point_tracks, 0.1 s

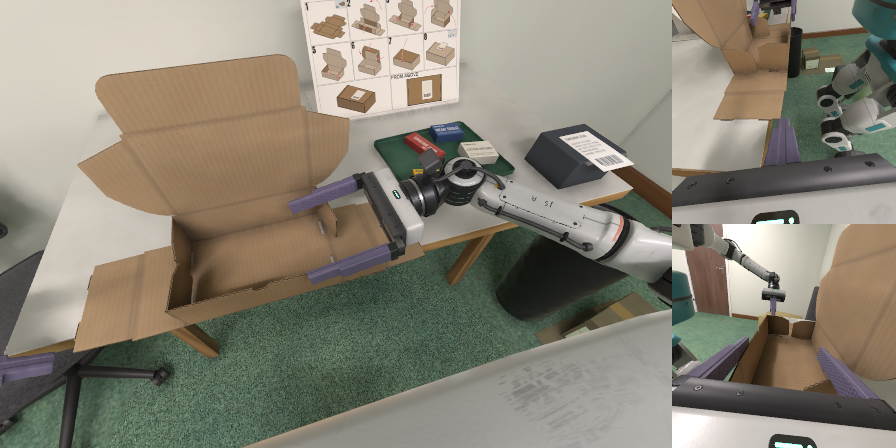R -46 21 442, -94 34 -3, -29 -75 60, 128. L -399 191 383, 71 11 70, 44 71 -56, 0. Base. Head -16 52. Camera 1236, 0 -62 -79
0: (377.0, 210.4, 0.445)
1: (317.3, 277.4, 0.397)
2: (295.5, 203.1, 0.486)
10: (-121.2, 390.3, 0.300)
11: (39.9, 370.6, 0.378)
12: (42.0, 356.2, 0.389)
base: (0.000, 0.000, 0.000)
head: (-0.278, 0.906)

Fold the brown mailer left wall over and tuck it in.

0: (376.8, 212.3, 0.450)
1: (317.7, 278.4, 0.400)
2: (296.2, 206.0, 0.491)
10: (-64.1, 385.0, 0.331)
11: (73.8, 368.3, 0.409)
12: (74.9, 354.9, 0.420)
